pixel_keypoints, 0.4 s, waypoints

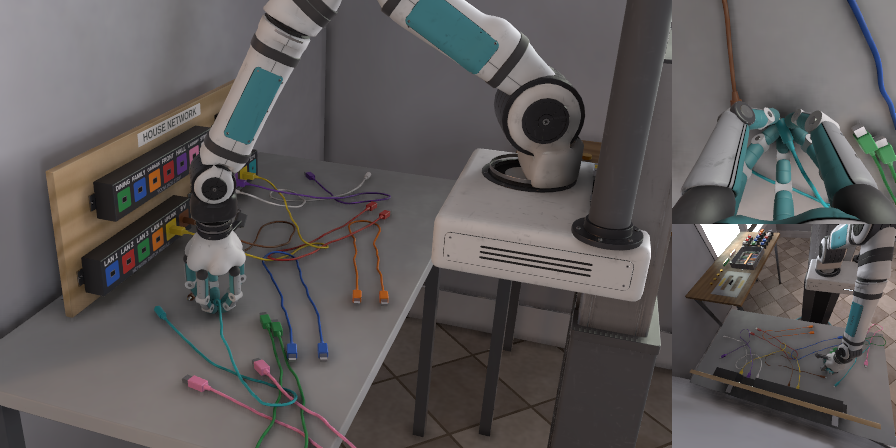R -212 138 1352, -6 85 53, 27 52 -81, 18, tips 0 -23 147, 14 -4 147, 9 11 146, -9 11 146, -12 -4 147. Base. Camera 707, 3 -91 -41

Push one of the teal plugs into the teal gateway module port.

R383553474379598494383629497t500498500i502499500m502503501r499503501l500500501 B500500500
